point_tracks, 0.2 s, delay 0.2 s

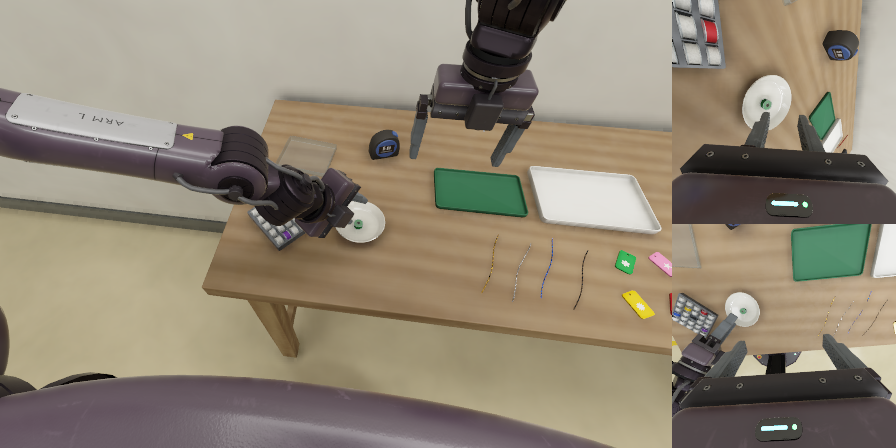R 177 -106 471, 0 56 83, 99 11 -8, 110. L 34 -29 615, 51 5 86, 56 -78 -29, 40. Camera 576, 0 -56 -83
0: (486.6, 75.2, 0.372)
1: (410.4, 147.7, 0.476)
2: (499.8, 155.8, 0.466)
10: (318.0, 201.5, 0.512)
11: (361.4, 195.7, 0.606)
12: (343.5, 220.2, 0.624)

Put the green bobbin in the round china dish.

0: (486.5, 75.2, 0.371)
1: (410.3, 147.7, 0.476)
2: (499.8, 155.8, 0.466)
10: (310.2, 191.7, 0.478)
11: (362.2, 180.6, 0.568)
12: (334.0, 219.7, 0.594)
